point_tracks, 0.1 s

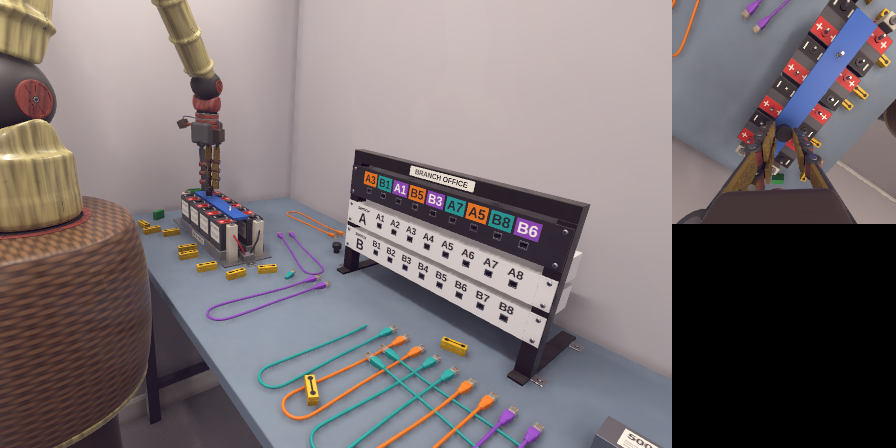R -384 -123 1135, -10 94 33, -22 30 -93, 26. Base. Camera 440, 9 -94 -33
0: (206.6, 141.7, 1.095)
1: (211.2, 180.5, 1.156)
2: (203.1, 183.6, 1.114)
base: (0.000, 0.000, 0.000)

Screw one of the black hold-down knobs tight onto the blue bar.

0: (207.3, 142.0, 1.097)
1: (213.1, 181.7, 1.148)
2: (203.2, 183.0, 1.124)
